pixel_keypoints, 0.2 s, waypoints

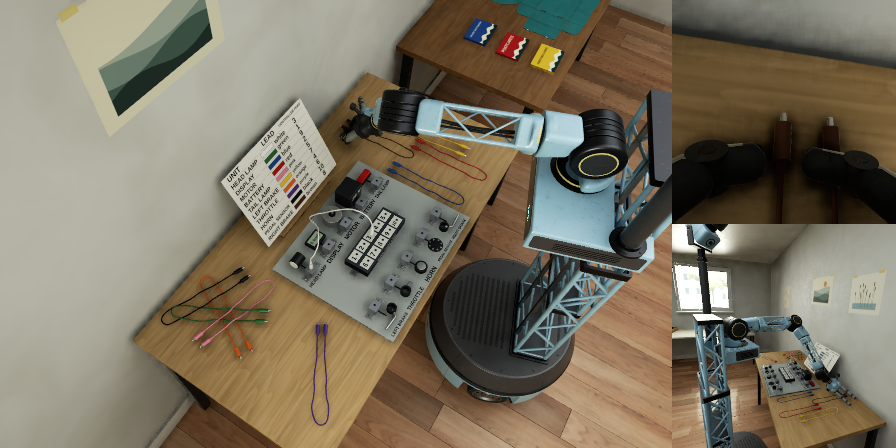R 46 -372 2165, -55 0 83, 52 -78 34, 23, tips 0 -24 158, 30 125 157, 0 22 160, -30 123 159. Base. Camera 1657, 0 -53 -85

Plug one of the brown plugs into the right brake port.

R529349500509360501513352499t500505500i500500500m500496500r500503498 B500500500
